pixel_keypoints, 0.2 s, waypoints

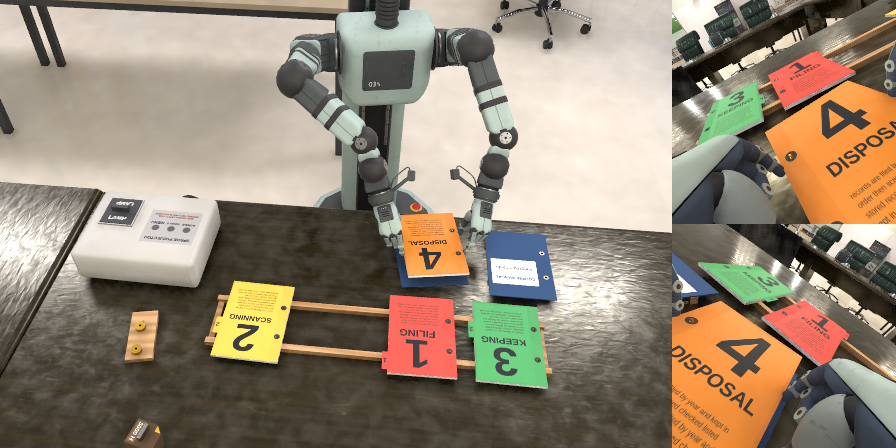R 164 46 1545, 33 64 69, 4 72 -69, 35, tips 8 7 105, 10 73 105, 5 37 61, -8 34 54. L 317 41 1555, -38 67 64, -8 -71 70, 35, tips 8 -8 105, 10 -74 105, 5 -37 61, -8 -34 55. Base. Camera 1170, 0 -71 -71

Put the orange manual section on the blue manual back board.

R554479501567515500569536503t505501500i502496500m500500500r500500500 L646475501619513499622534503t504499500i502504501m500500500r500500500 B500500500
